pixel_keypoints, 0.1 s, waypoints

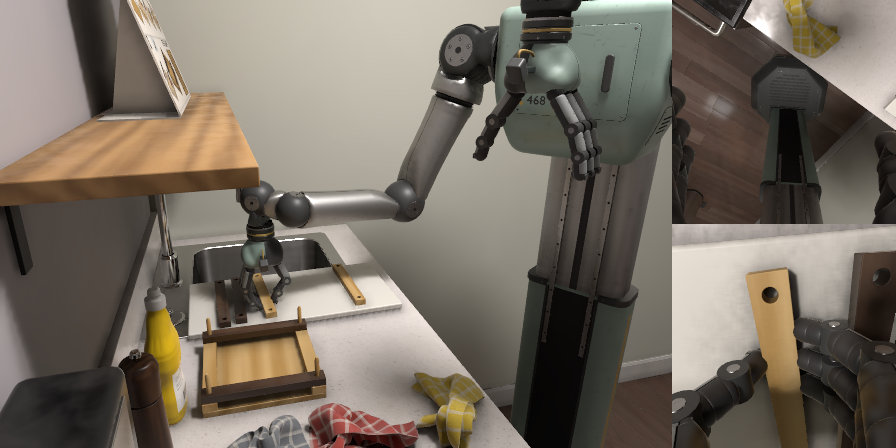R -159 167 1092, 2 95 33, -96 10 -24, 18, tips 0 -20 144, 23 14 146, 0 15 146, -23 17 146. L 267 -92 664, 1 94 33, -70 -23 67, 126, tips 0 76 145, 23 -74 147, 0 -74 147, -23 -74 147. Base. Camera 1465, -1 -94 -33

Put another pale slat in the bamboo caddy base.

R425534499434606498423609501t500525488i500484494m500485494r500486495 L705261500645389500749410500 B500500500
